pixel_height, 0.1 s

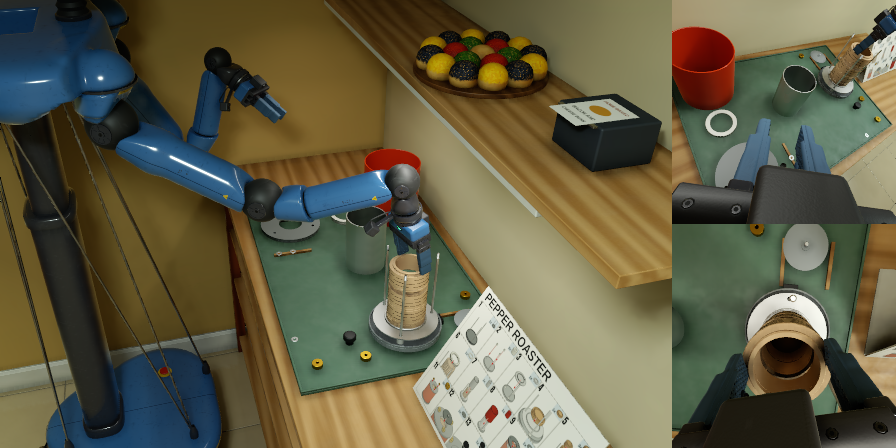R 190 933 1276, 19 98 10, 50 -1 -86, 78. L -153 782 1734, 75 54 -38, -37 -13 -92, 28. Base. Camera 1156, 1 55 84, 100 -1 0

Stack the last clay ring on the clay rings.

R413258222500500501493 L277114374 B500500500
